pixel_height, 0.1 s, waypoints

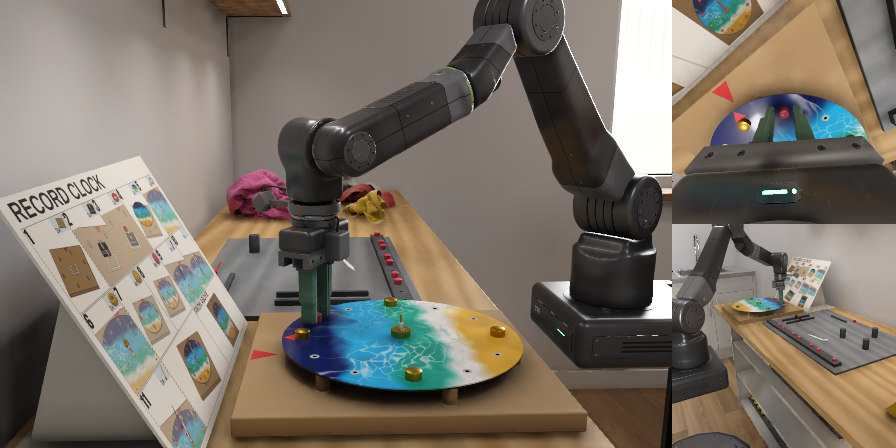R -29 283 831, 0 100 0, 47 0 88, 25. Base. Camera 344, 0 19 98, 100 0 0

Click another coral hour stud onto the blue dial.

R316303070499501501500 B500499500
